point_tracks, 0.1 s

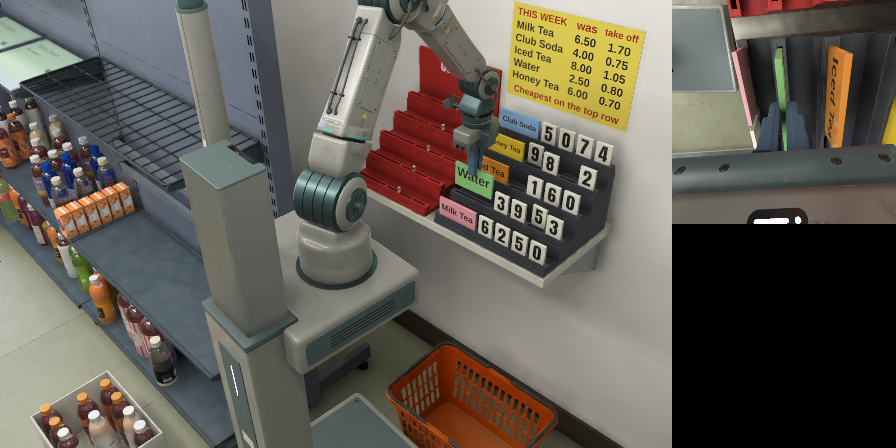R 329 -131 1627, 8 81 58, 74 -44 52, 5. Base. Camera 1016, -7 -81 -58
0: (475.7, 122.6, 1.558)
1: (470.2, 170.0, 1.621)
2: (476.8, 165.8, 1.634)
base: (0.000, 0.000, 0.000)

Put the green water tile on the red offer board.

0: (474.0, 101.4, 1.543)
1: (469.1, 149.7, 1.607)
2: (474.5, 146.5, 1.618)
